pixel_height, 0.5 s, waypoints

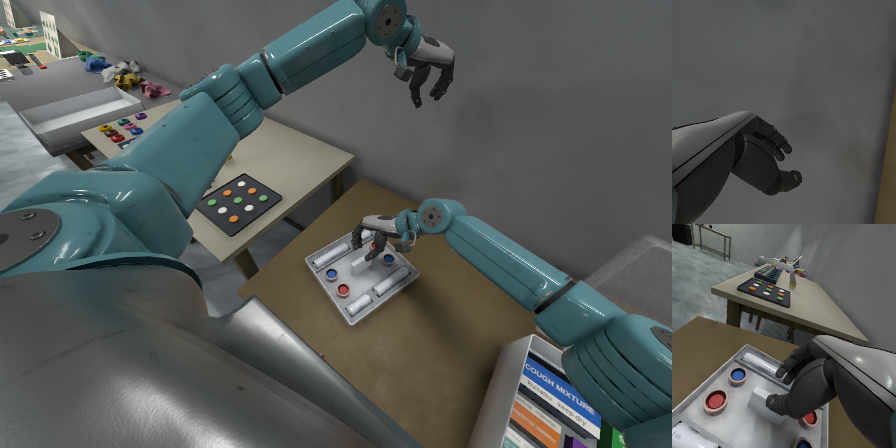R 70 490 318, -28 94 -19, -57 0 82, 27, tips 15 26 124, 22 67 125, 4 68 125. L 208 208 545, 22 93 29, -90 31 -30, 27, tips 15 -26 124, 21 -68 125, 4 -68 126. Base. Camera 593, 0 77 64, 100 0 0

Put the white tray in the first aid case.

R361260052500501499499t500501500i500500500m500500500 L426097385500500500501t500500500i500500500m500500500 B500500500
